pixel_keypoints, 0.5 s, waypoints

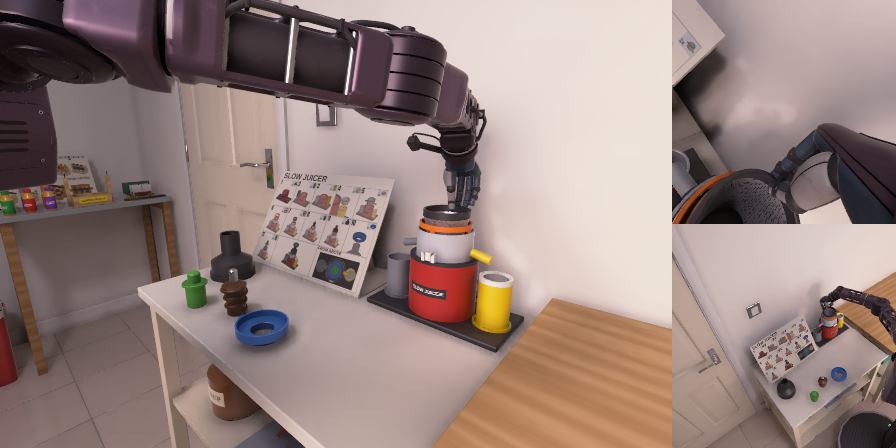R 247 -39 732, 1 97 24, 48 -22 85, 0, tips 14 33 104, 18 43 106, 5 42 105, -10 38 102, -23 40 92. Base. Camera 367, -2 -97 -24

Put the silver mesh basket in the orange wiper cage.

R618394505614481505616479505t506532481i497479489m499489494r500499500 B500500500
